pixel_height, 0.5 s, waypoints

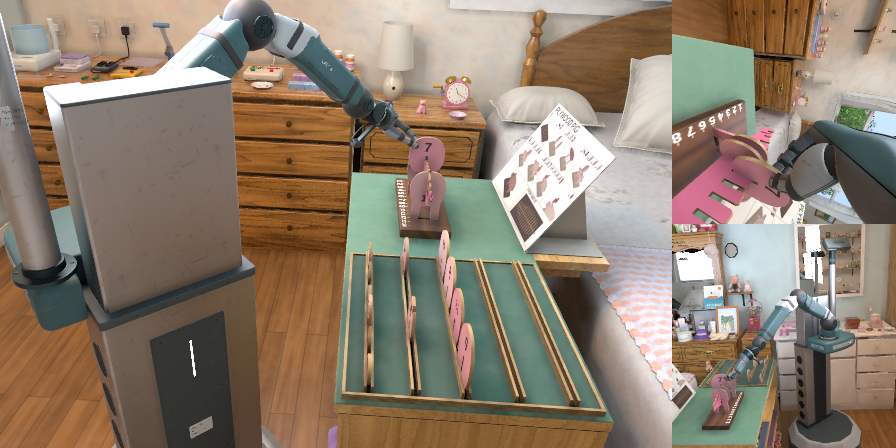R 224 509 1370, 81 59 -3, 2 2 100, 1, tips 15 37 124, 20 53 125, 5 53 125. Base. Camera 706, 2 49 87, 100 -3 0

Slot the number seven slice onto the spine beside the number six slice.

R411152169500500500499t502514495i500490496m500495497 B500500500
